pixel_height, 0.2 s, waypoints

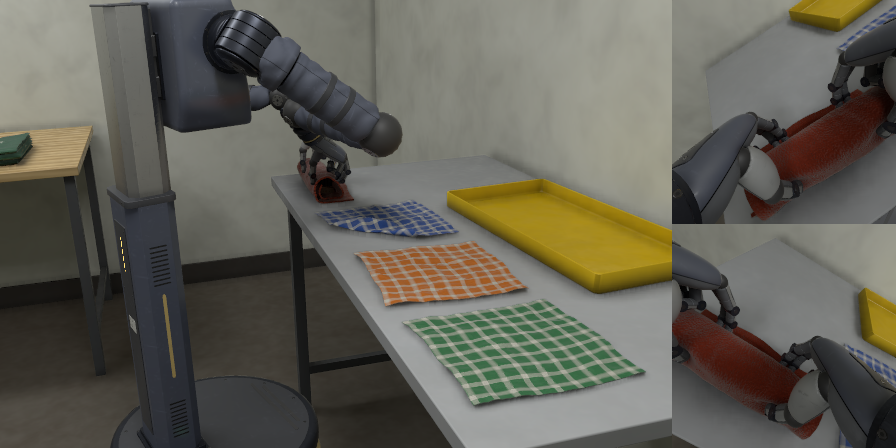R -41 482 1806, -16 97 18, 95 10 30, 47, tips 15 10 124, 24 74 125, 6 71 125, -10 41 57, -21 41 51. L -68 482 1932, -7 97 -24, -99 -9 -11, 49, tips 15 -9 124, 24 -75 125, 6 -72 125, -9 -41 57, -21 -41 51. Base. Camera 530, -1 32 95, 100 4 0

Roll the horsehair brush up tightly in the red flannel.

R323177052494497527485t501525496i499488497m500490497r499501499l500501499 L313166053494497528485t501474496i498513497m500511497r499499499l500499499 B500500500
